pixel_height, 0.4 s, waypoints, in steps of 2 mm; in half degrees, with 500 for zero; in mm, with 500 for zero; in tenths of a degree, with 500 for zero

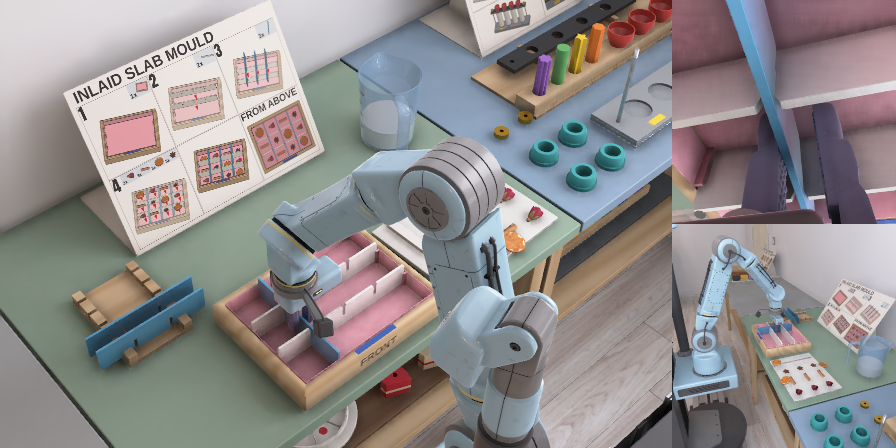R -57 1193 964, 0 100 0, 76 0 65, 16. Base. Camera 2014, 0 71 70, 100 0 0

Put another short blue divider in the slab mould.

R286299438500493500500 B500500500
